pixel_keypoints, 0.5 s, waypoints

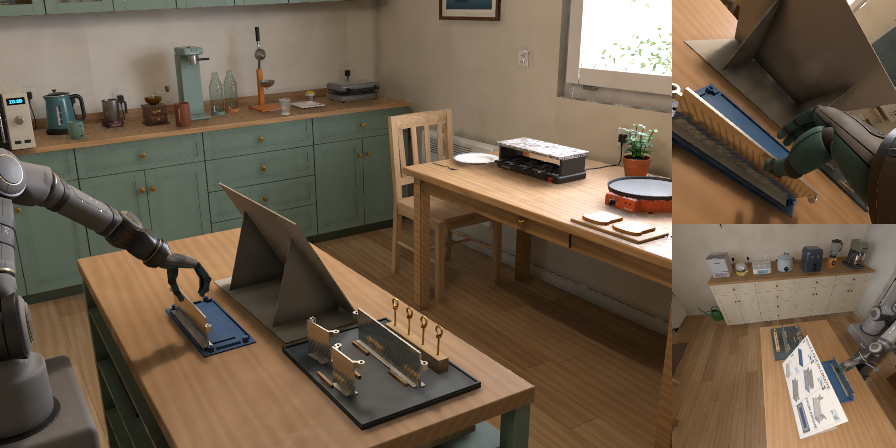R -322 154 1560, 15 93 34, 90 -27 35, 32, tips 13 17 105, 18 62 105, 3 61 105. Base. Camera 716, -4 -95 -31

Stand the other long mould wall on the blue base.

R416533424416621419441608423t500500500i500500500m500500500 B500500500
